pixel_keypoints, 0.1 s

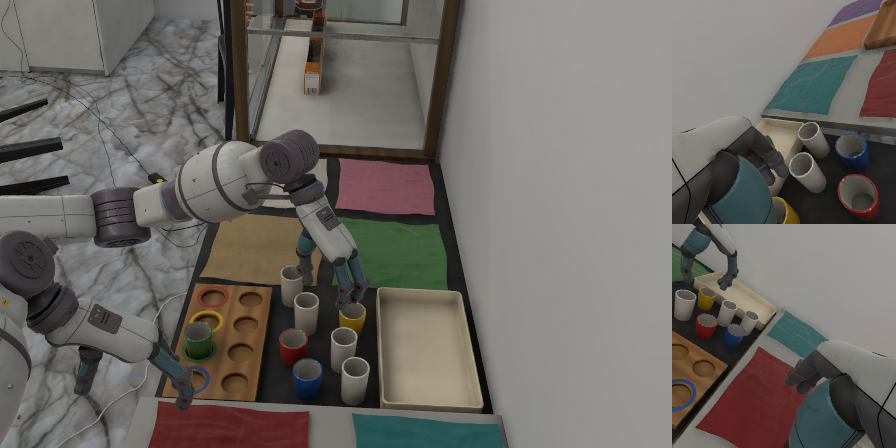R -287 232 920, -5 81 58, 100 6 1, 119, tips 21 -14 152, 30 130 154, 6 130 155. L -19 118 1199, -6 81 58, -77 -41 49, 67, tips 21 -14 153, 30 -101 155, 6 -102 155. Base. Camera 927, 5 -81 -58

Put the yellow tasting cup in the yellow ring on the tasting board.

R286651500249738500347746500 L512513509491574510526607507t500501500i500500500m500500500
